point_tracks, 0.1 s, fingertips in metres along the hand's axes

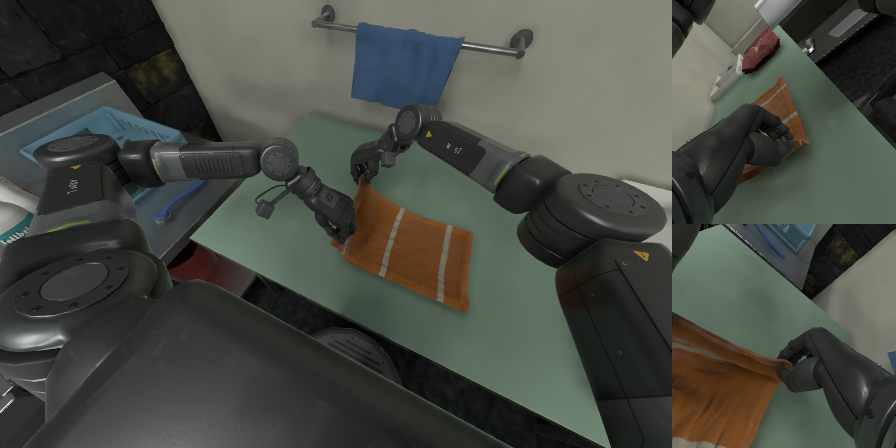R 81 -124 644, 5 57 82, -86 -39 33, 0, tips 17 46 122, 22 59 126, 4 55 124, -12 51 122, -28 53 109. L 2 28 545, 8 57 81, -92 -27 28, 0, tips 19 -47 122, 24 -60 126, 4 -53 124, -13 -51 122, -27 -53 109. Base. Head 26 54. Camera 577, -1 -55 -83
0: (365.4, 144.0, 0.546)
1: (366.2, 181.0, 0.641)
2: (359.9, 178.7, 0.648)
3 thumb: (0.017, 0.046, 0.122)
4 index: (0.022, 0.059, 0.126)
5 middle: (0.004, 0.055, 0.124)
6 ring: (-0.012, 0.051, 0.122)
7 little: (-0.028, 0.053, 0.109)
10: (330.8, 202.7, 0.447)
11: (331.9, 233.5, 0.548)
12: (339.5, 235.8, 0.542)
13 thumb: (0.019, -0.047, 0.122)
14 index: (0.024, -0.060, 0.126)
15 middle: (0.004, -0.053, 0.124)
16 ring: (-0.013, -0.051, 0.122)
17 little: (-0.027, -0.053, 0.109)
base: (0.000, 0.000, 0.000)
head: (0.449, 0.949)

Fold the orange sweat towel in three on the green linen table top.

0: (359.6, 144.5, 0.555)
1: (361.4, 180.9, 0.650)
2: (355.3, 178.7, 0.657)
3 thumb: (0.019, 0.066, 0.112)
4 index: (0.020, 0.041, 0.119)
5 middle: (0.004, 0.050, 0.121)
10: (324.2, 202.4, 0.457)
11: (326.9, 233.1, 0.556)
12: (334.3, 235.4, 0.551)
13 thumb: (0.019, -0.068, 0.111)
14 index: (0.020, -0.041, 0.119)
15 middle: (0.005, -0.048, 0.122)
16 ring: (-0.013, -0.050, 0.122)
17 little: (-0.027, -0.052, 0.109)
